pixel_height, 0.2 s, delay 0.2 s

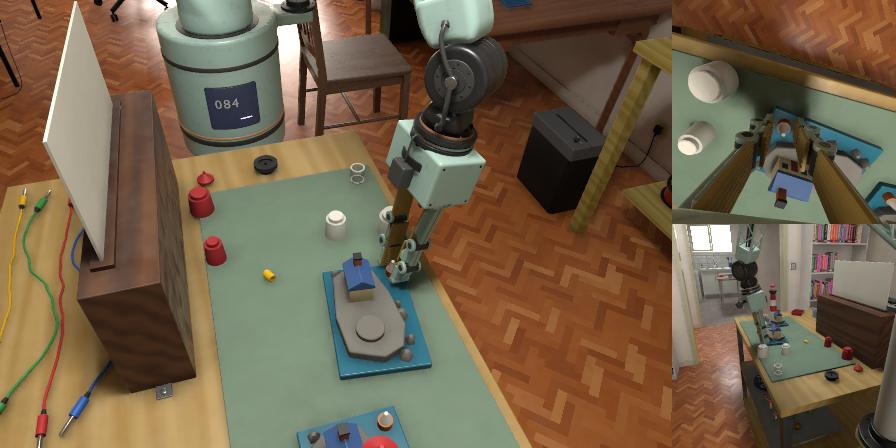R 99 646 578, -20 98 -8, 40 0 -92, 32. Camera 696, 0 69 72, 100 0 0

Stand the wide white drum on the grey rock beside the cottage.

R396234087500510494540
